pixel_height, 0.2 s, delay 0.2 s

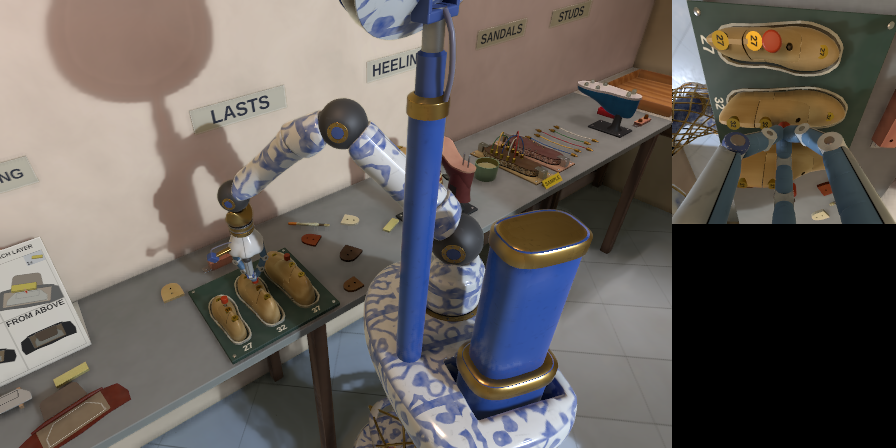R -256 808 882, 2 100 2, -15 -2 99, 0, tips 0 -8 146, 6 3 144, -5 3 145. Base. Camera 922, -3 59 80, 100 5 0

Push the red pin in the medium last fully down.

R254275108500500500500t500503498i492497496m509497496
